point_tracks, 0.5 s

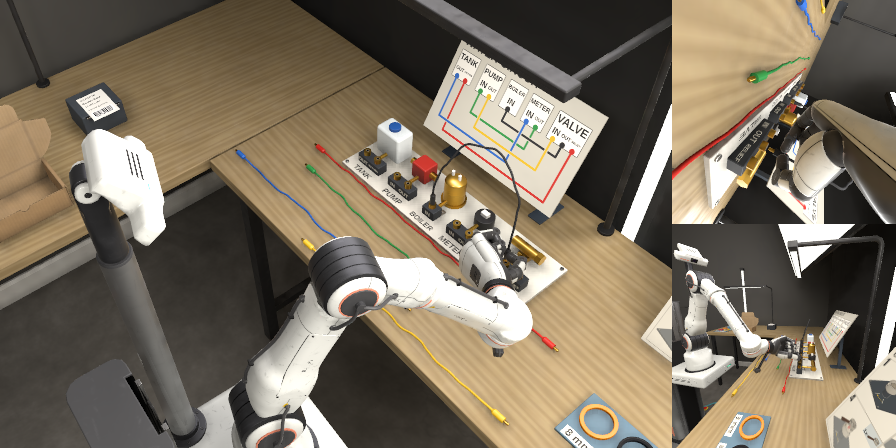R 378 58 1650, 65 -34 68, -75 -42 51, 0, tips 25 50 155, 26 77 157, 9 64 88, -14 61 79, -31 60 72. Base. Camera 1373, -3 -66 -75
0: (478.1, 270.0, 1.568)
1: (510.5, 251.3, 1.644)
2: (502.7, 247.3, 1.655)
3: (0.025, 0.050, 0.155)
4: (0.026, 0.077, 0.157)
5: (0.009, 0.064, 0.088)
6: (-0.014, 0.061, 0.079)
7: (-0.031, 0.060, 0.072)
base: (0.000, 0.000, 0.000)

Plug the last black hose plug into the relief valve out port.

0: (477.5, 273.5, 1.576)
1: (510.2, 254.1, 1.651)
2: (502.3, 250.0, 1.661)
3: (0.027, 0.062, 0.150)
4: (0.029, 0.064, 0.149)
6: (-0.015, 0.061, 0.079)
7: (-0.031, 0.059, 0.073)
